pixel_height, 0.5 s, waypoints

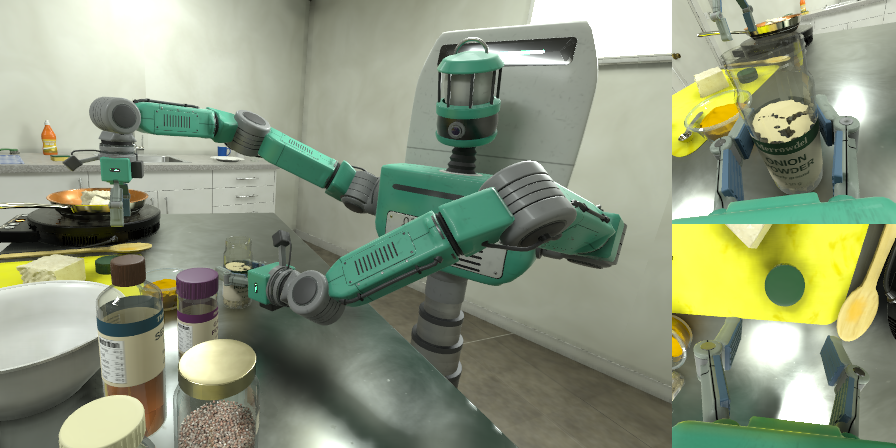R -457 233 784, -1 100 0, -35 0 94, 76. L -175 287 672, -78 9 62, 63 0 78, 52. Base. Camera 356, 2 26 97, 100 -9 0

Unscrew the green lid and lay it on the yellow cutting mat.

R120216123500500500500 L234269068500500500536 B500500500
